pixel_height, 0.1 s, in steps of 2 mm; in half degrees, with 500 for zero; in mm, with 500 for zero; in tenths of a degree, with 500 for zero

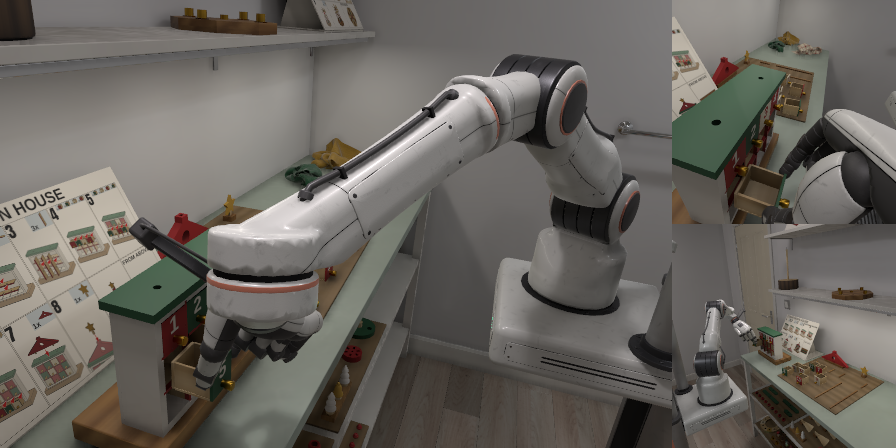R -116 413 533, -39 91 15, 34 -1 94, 25, tips 21 35 177, 21 99 178, 9 64 89, -14 61 80, -32 59 72. Base. Camera 1427, 3 38 92, 100 -7 0

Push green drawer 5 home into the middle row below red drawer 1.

R216359507498501499485t501515497i502485497m500500500r500500500l501500501
